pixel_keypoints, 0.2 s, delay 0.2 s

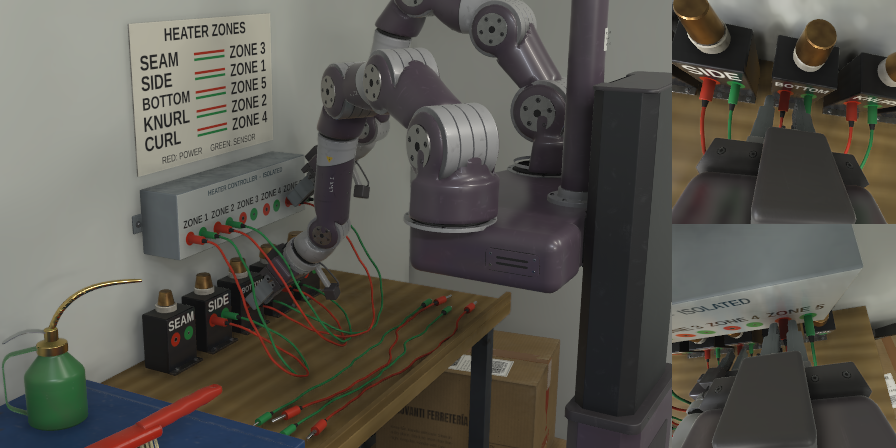R -76 -55 1904, -62 59 52, 49 -23 84, 13. L -146 141 1809, -60 60 53, 51 -22 83, 28. Base. Camera 680, -1 -97 -26

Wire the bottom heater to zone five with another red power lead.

R497403501457459504463456498 L458554501 B500500500
